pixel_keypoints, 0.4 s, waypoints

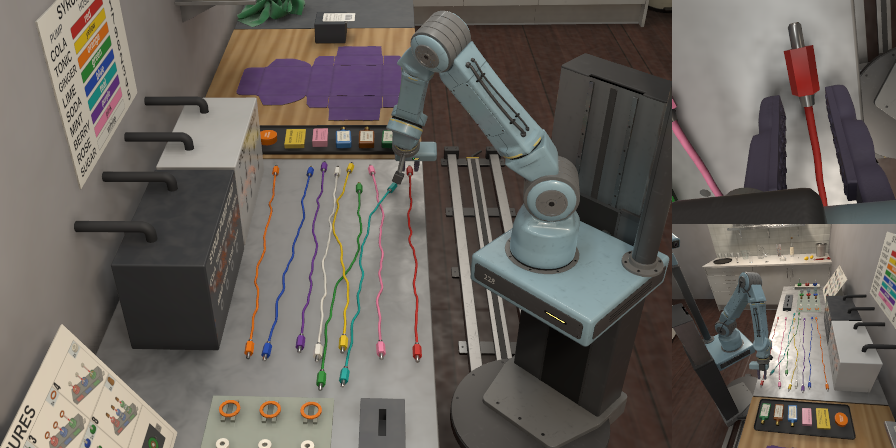R 181 -150 2077, 5 49 87, 100 1 -6, 23. Base. Camera 1128, -3 -81 -58

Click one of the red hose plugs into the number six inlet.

R569381511560420510577419510 B500500500
